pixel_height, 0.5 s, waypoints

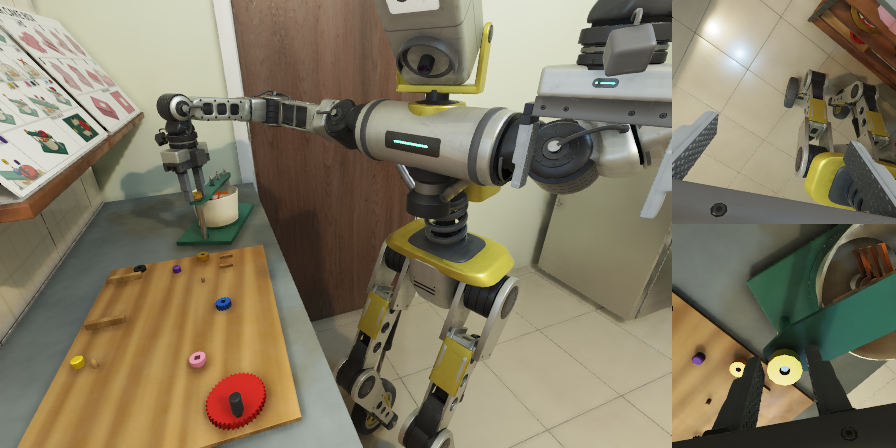R -369 297 802, 1 100 -1, 29 1 96, 37. L 257 132 339, 0 100 0, -67 0 74, 110. Base. Camera 441, -1 44 90, 100 3 0

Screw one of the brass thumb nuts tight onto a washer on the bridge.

R194193144500376501500 B500500500
